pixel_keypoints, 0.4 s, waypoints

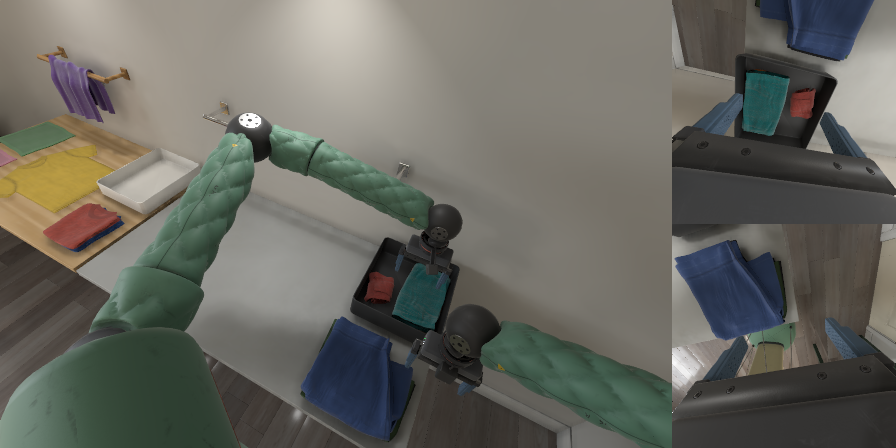R 217 331 689, -9 71 70, 89 37 -26, 109. L 232 143 883, -8 70 71, -89 -37 26, 109. Base. Camera 1011, 9 -71 -70

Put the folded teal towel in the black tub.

done
